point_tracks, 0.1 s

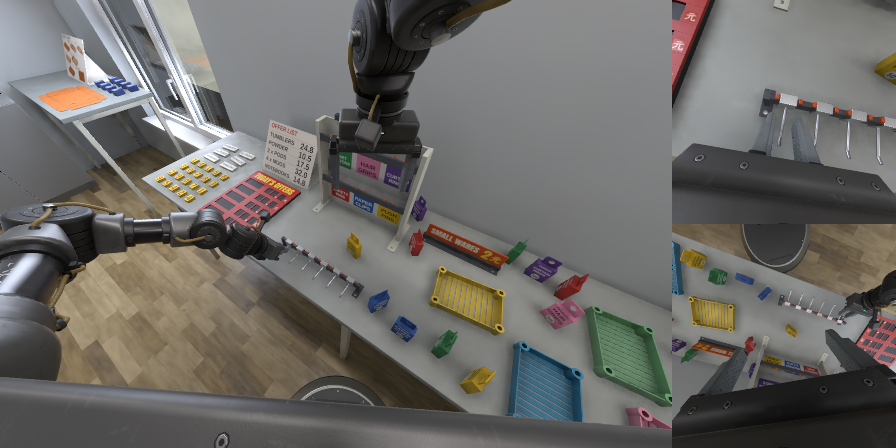R 61 -76 409, 0 66 76, -100 -5 4, 110. L -188 82 778, 32 18 93, 82 43 -37, 24. Base. Camera 693, 0 -65 -76
0: (377.7, 114.5, 0.318)
1: (404.3, 183.0, 0.406)
2: (332.8, 180.3, 0.411)
10: (258.7, 243.4, 0.666)
11: (285.5, 249.7, 0.770)
12: (276.3, 243.8, 0.786)
base: (0.000, 0.000, 0.000)

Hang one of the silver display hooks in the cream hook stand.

0: (377.8, 114.4, 0.318)
1: (404.3, 182.9, 0.406)
2: (332.8, 180.2, 0.412)
10: (261.5, 245.8, 0.683)
11: (287.3, 251.6, 0.786)
12: (278.3, 245.8, 0.802)
